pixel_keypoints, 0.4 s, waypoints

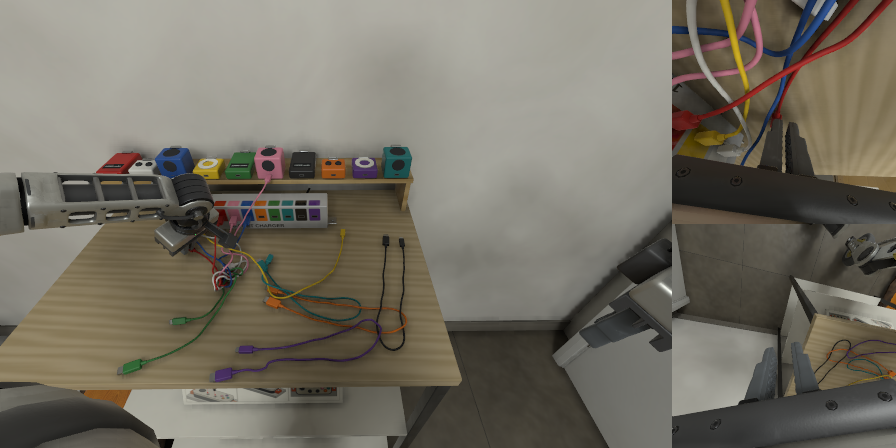R 300 119 330, -8 62 78, -90 30 -33, 19. L -333 51 657, -43 47 77, -52 58 -63, 6. Base. Head 25 42. Camera 503, 0 -74 -67

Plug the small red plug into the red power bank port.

R871580500 L358489512349535508360521514 B500500500
